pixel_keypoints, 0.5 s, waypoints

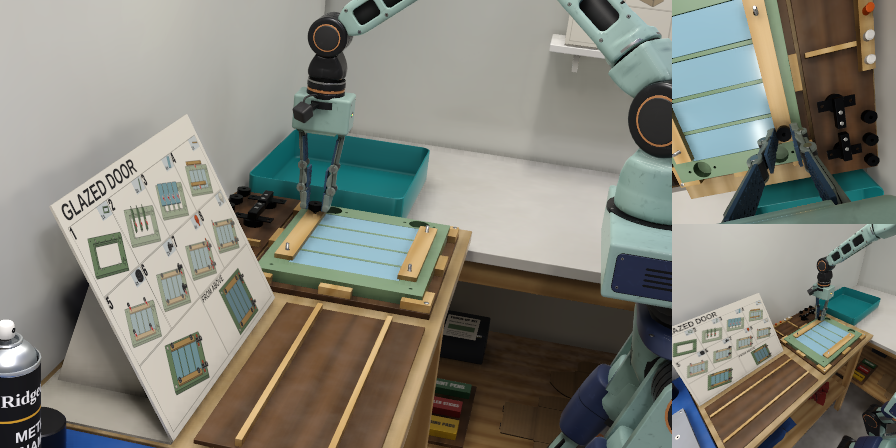R -34 -47 1888, -9 93 35, -98 -15 14, 24. Base. Camera 1534, 9 -93 -35

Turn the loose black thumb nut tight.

R486357500482463492477451507
